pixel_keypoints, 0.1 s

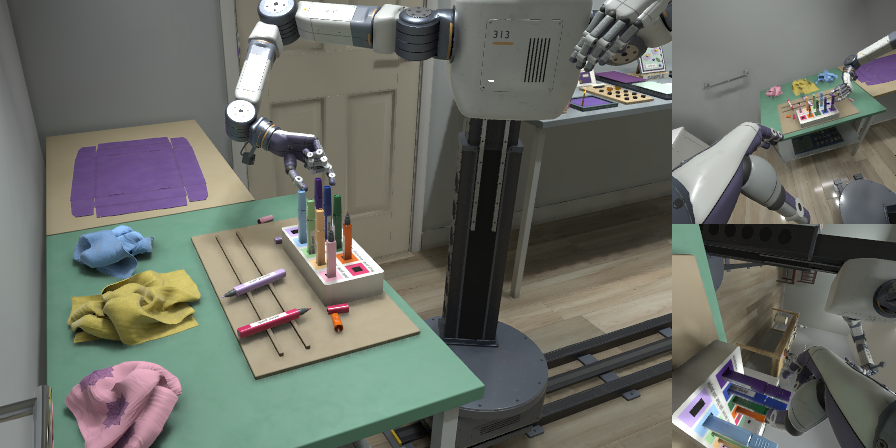R -40 -86 1281, 40 79 -46, 89 -22 40, 32, tips 15 15 125, 15 80 125, 7 43 73, -10 41 63, -22 40 57. L 459 -298 1043, -13 69 71, 85 -29 45, 96, tips 15 12 123, 21 -106 124, 4 -106 125, -13 -107 122, -28 -104 102. Base. Camera 1456, 0 -89 -45

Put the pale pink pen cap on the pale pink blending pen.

R460377500468442499492435501t500499500i500501500m500500501r500500502l500500501 B500500500
